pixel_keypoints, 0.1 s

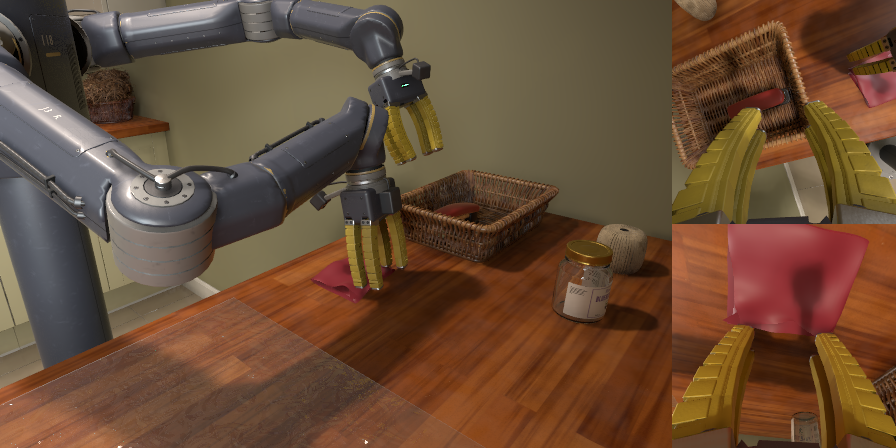R 76 83 787, 18 95 26, 55 -32 77, 66. L 159 -132 902, 35 94 6, -83 34 -45, 46. Camera 397, -1 -93 -38

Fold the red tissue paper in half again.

R533480504534598506556568501 L561306500570402501594389499
